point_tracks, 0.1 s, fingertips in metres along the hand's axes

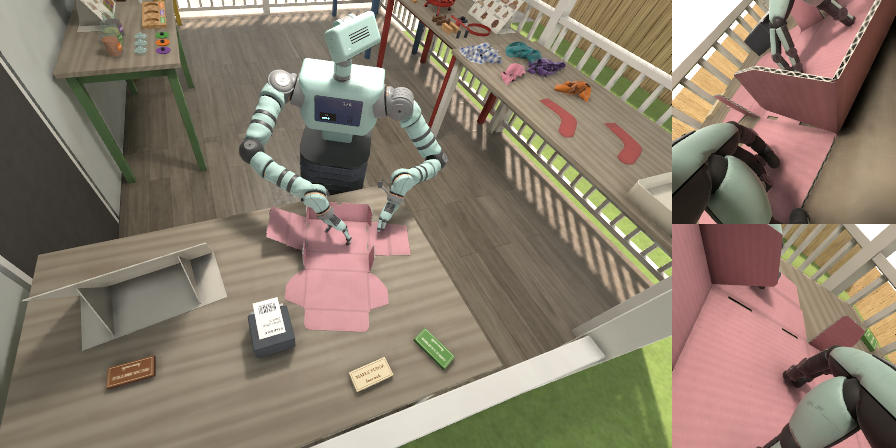R 5 46 1263, -7 62 78, 86 44 -27, 81, tips 12 -9 104, 17 87 105, 3 89 104. L 181 12 1321, -12 68 72, 40 -63 66, 28, tips 13 -11 90, 13 -67 91, 5 -36 62. Base. Camera 1839, 7 -61 -79
0: (338.7, 215.1, 1.169)
1: (325.1, 229.2, 1.276)
2: (347.7, 240.9, 1.249)
3 thumb: (0.012, -0.009, 0.104)
4 index: (0.017, 0.087, 0.105)
5 middle: (0.003, 0.089, 0.104)
10: (387.0, 204.3, 1.234)
11: (382.0, 222.2, 1.336)
12: (378.3, 229.9, 1.305)
13 thumb: (0.013, -0.011, 0.090)
14 index: (0.013, -0.067, 0.091)
15 middle: (0.005, -0.036, 0.062)
base: (0.000, 0.000, 0.000)

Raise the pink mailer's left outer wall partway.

0: (338.9, 217.0, 1.174)
1: (324.6, 230.1, 1.282)
2: (347.1, 242.2, 1.258)
4 index: (0.017, 0.089, 0.105)
5 middle: (0.004, 0.089, 0.105)
10: (387.1, 205.8, 1.233)
11: (382.0, 223.6, 1.336)
12: (378.3, 231.3, 1.304)
13 thumb: (0.013, -0.011, 0.091)
14 index: (0.013, -0.068, 0.091)
15 middle: (0.005, -0.037, 0.063)
